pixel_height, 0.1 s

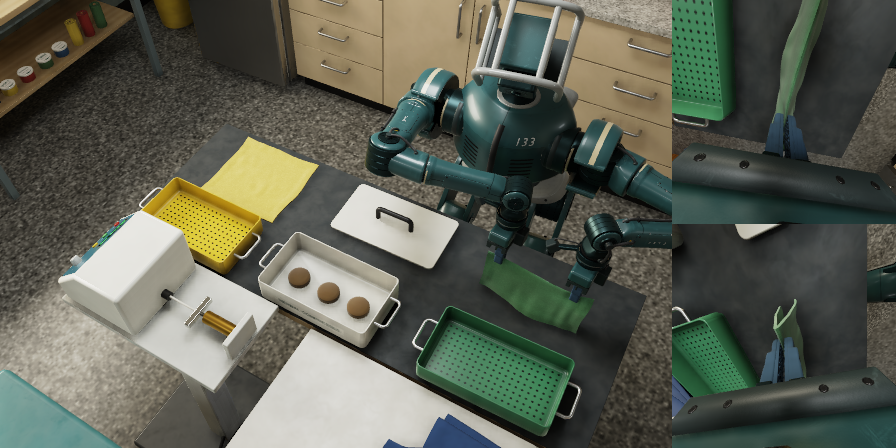R 320 1293 934, -6 100 -8, 58 10 81, 4. L 474 1294 822, -6 100 -8, 58 10 81, 4. Base. Camera 1420, -4 77 63, 100 6 0

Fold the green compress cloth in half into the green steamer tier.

R496253171494499504496 L575293171495499503496
